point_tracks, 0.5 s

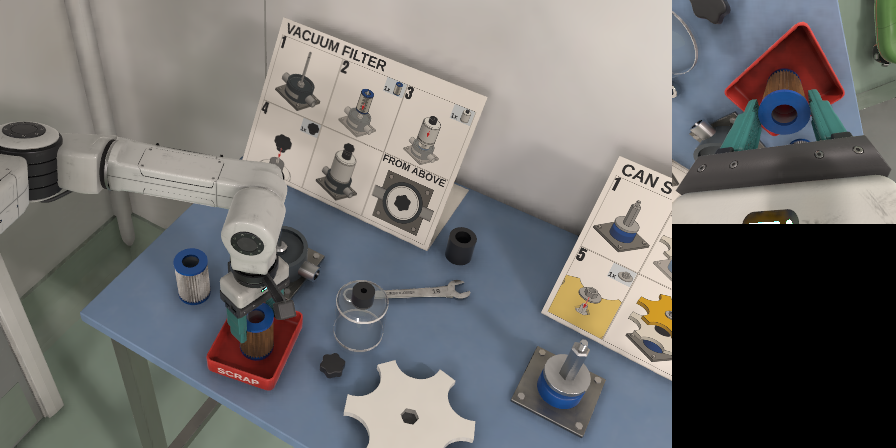R -126 151 1190, -6 67 74, -72 48 -50, 59. Camera 1065, 6 -67 -74
0: (253.7, 271.5, 1.102)
1: (274.4, 305.6, 1.210)
2: (235.2, 333.0, 1.170)

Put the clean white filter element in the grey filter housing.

0: (253.6, 270.0, 1.099)
1: (276.6, 302.8, 1.209)
2: (233.0, 333.3, 1.166)
